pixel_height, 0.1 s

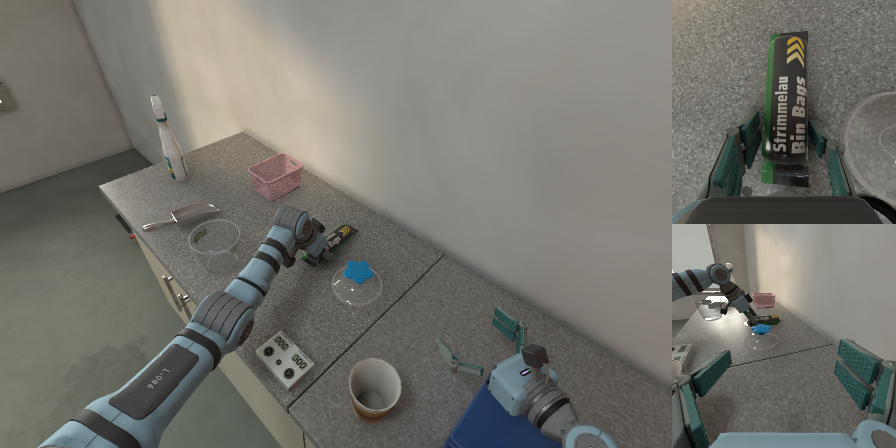R 252 548 332, -39 21 90, 91 -4 40, 120. L -24 684 643, 24 86 45, 77 11 -63, 61. Camera 707, 2 67 74, 100 -3 0

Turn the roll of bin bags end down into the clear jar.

R466327159500500500500 L320250023499500500500
